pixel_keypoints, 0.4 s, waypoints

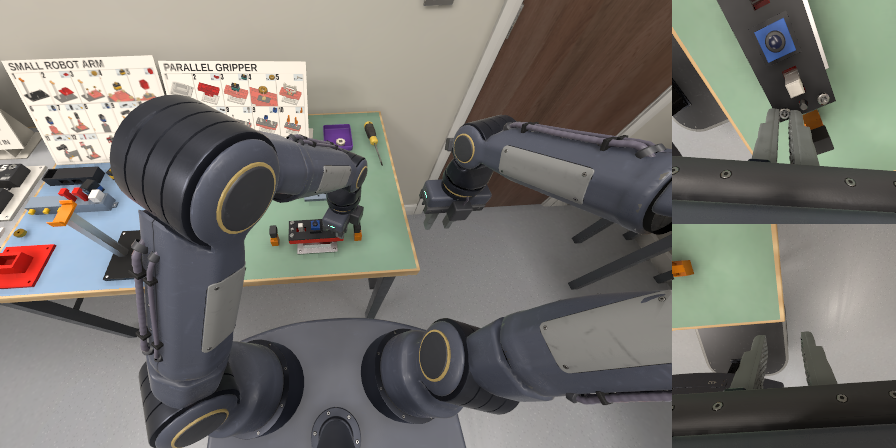R 222 -3 588, 0 52 85, 100 -6 4, 32. L 14 18 685, 0 53 85, 42 -77 48, 9. Base. Head -4 58. Camera 670, 0 -53 -85

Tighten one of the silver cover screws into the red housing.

R621444500588498500611495500 L504469497507509490499512505
